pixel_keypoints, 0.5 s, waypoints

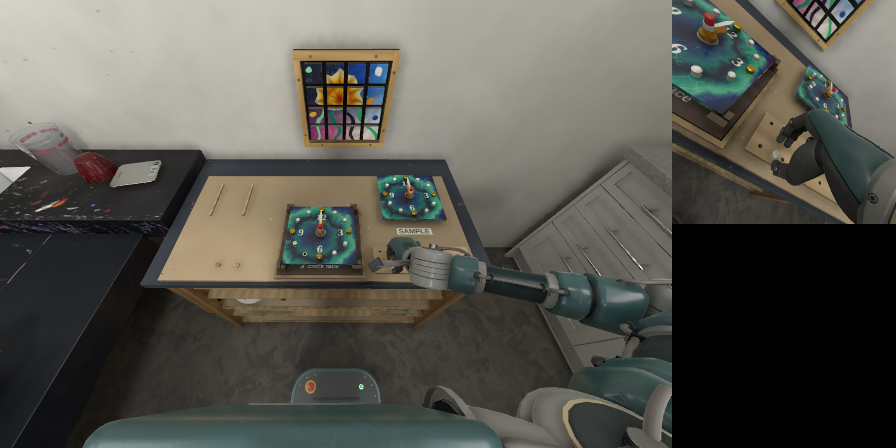R 168 115 654, 0 59 81, 0 -81 59, 28, tips 15 26 124, 24 68 125, 6 68 125, -10 41 66, -21 39 59. Base. Head 0 54. Camera 1457, 0 -59 -81

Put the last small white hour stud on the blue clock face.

R565530522556569525554553514t500506499i500495499m500496499r500500499l500500499 B500500500
